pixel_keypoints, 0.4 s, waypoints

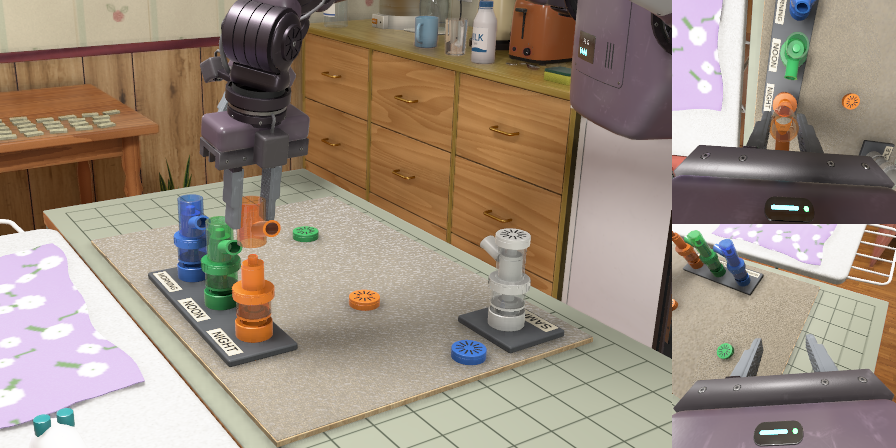R -164 -167 1445, -37 87 -33, -86 -18 48, 58. L -98 -13 1000, -10 87 48, 83 -19 53, 33. Base. Camera 1371, 1 -94 -35

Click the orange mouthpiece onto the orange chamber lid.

R429260500 L419342507431483503396492512 B500500500
